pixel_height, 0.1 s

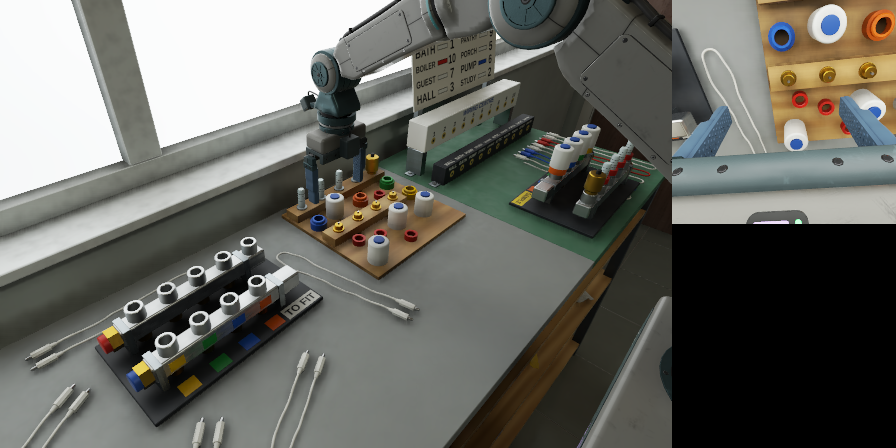R 1 429 735, 0 100 0, 72 0 69, 110. Base. Camera 571, 0 58 82, 100 0 0

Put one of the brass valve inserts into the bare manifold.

R336185141500500500460 B500500500
